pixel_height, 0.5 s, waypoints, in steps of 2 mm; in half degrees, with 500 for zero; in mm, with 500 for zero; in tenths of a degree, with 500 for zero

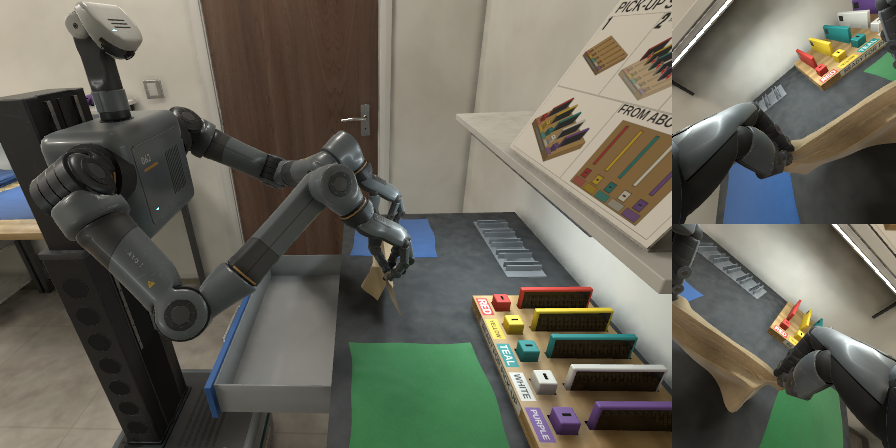R 88 433 651, 0 100 1, 100 0 -6, 0, tips 14 44 121, 24 51 125, 6 60 123, -13 50 121. L 104 434 847, -1 100 0, -100 -1 4, 0, tips 15 -39 122, 24 -51 125, 6 -61 122, -13 -50 121. Base. Camera 1379, -2 45 89, 100 5 0

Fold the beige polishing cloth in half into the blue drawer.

R384275462499500500500t507525487i498477489m500496498r500500500 L380231461500501499500t505474487i498522489m500501500r500500500 B500500500
